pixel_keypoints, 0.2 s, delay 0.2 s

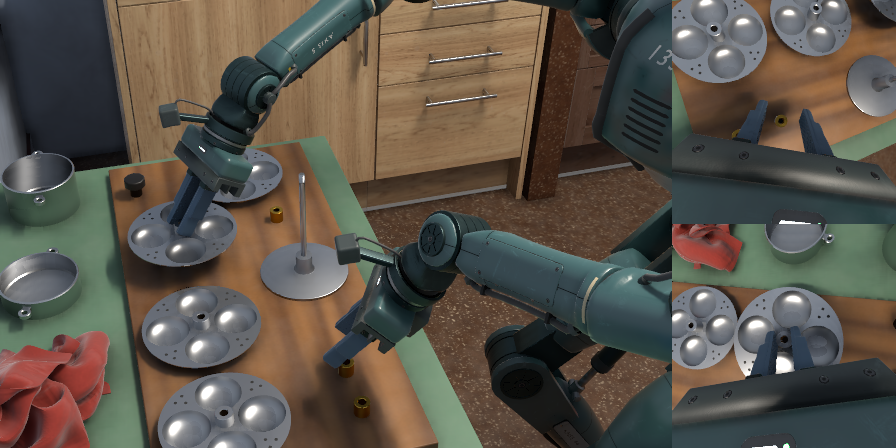R -209 -3 1265, -47 85 24, -57 -50 65, 19. L 7 135 1088, -56 56 61, 26 -59 77, 44. Base. Camera 1611, 0 -80 -60

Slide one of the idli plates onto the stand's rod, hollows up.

R385371495350493500343481490 L566592500 B500500500
